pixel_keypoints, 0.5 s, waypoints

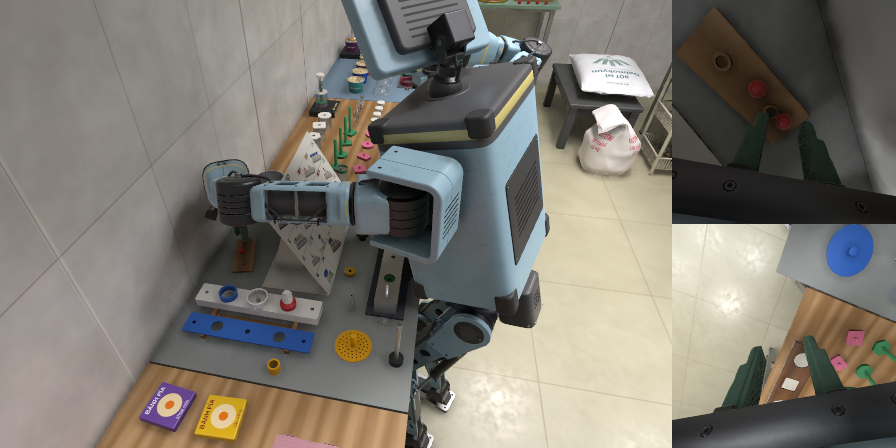R 298 -371 1418, 3 76 65, -93 26 -26, 40. L -287 32 1331, 3 76 65, -65 -48 60, 32. Base. Camera 916, -3 -77 -64

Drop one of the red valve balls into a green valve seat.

R595273500598325500582330500 L400475508403514508411527508 B500500500
